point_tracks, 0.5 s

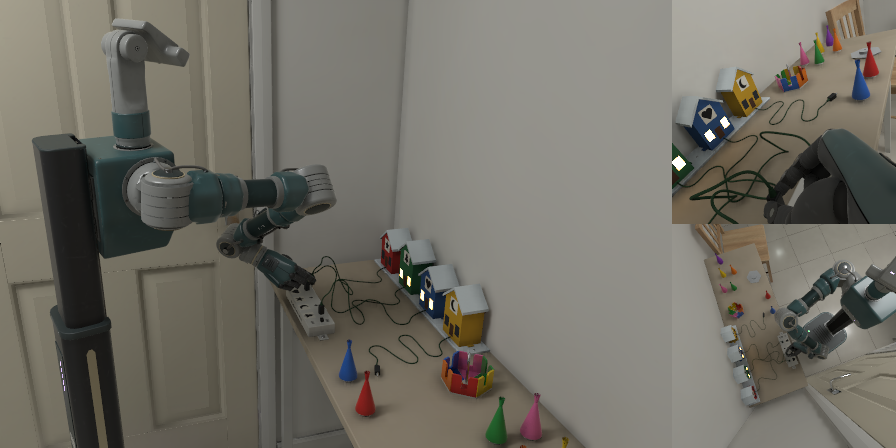R -71 142 1642, 69 40 60, 51 32 -80, 1, tips 18 36 125, 16 58 126, 7 45 63, -10 43 56, -22 42 51. Base. Camera 829, 3 -93 -37
0: (274.5, 260.0, 1.570)
1: (306.4, 275.0, 1.651)
2: (310.2, 278.0, 1.634)
3: (0.018, 0.036, 0.125)
4: (0.016, 0.058, 0.126)
5: (0.007, 0.045, 0.063)
6: (-0.010, 0.043, 0.056)
7: (-0.022, 0.042, 0.051)
base: (0.000, 0.000, 0.000)

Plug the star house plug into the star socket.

0: (274.2, 263.1, 1.577)
1: (306.2, 279.4, 1.654)
2: (309.8, 282.0, 1.638)
3: (0.017, 0.046, 0.122)
4: (0.018, 0.047, 0.123)
6: (-0.010, 0.042, 0.056)
7: (-0.021, 0.042, 0.051)
